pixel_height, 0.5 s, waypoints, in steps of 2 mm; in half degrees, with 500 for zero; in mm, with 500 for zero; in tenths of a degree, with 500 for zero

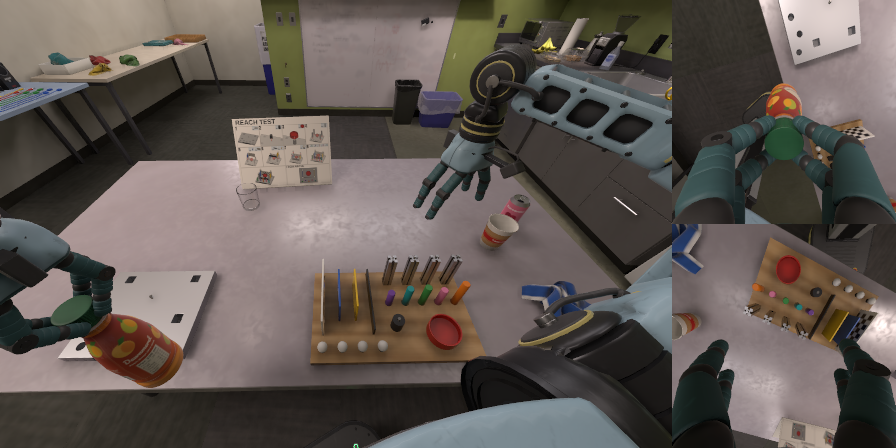R 234 311 386, 0 100 0, -90 0 -43, 112, tips 19 -66 131, 19 66 131, -19 66 131, -19 -66 131. L -308 278 128, 0 100 -1, 28 1 96, 16, tips 19 16 130, 19 -16 130, -19 -13 130, -19 12 130. Base. Camera 1425, 0 71 71, 100 0 0

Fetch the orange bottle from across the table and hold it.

R449198558500500500500 L075312574500500500485t499475487i504537475m505527484r505471482 B514517495
